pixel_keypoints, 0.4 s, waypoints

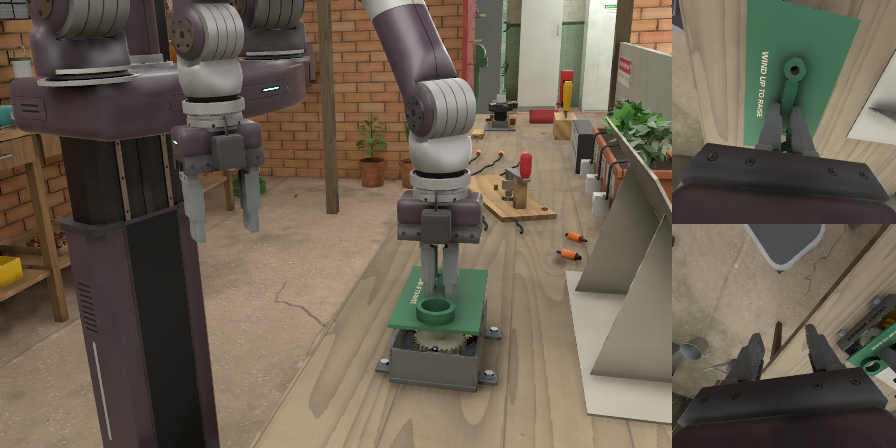R -135 2 766, 3 95 31, 87 -18 46, 57. L 128 83 779, 5 95 31, 96 4 -28, 13. Base. Camera 416, -4 -95 -30

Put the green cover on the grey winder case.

R380354500 L601461505609602506593600501 B500500500
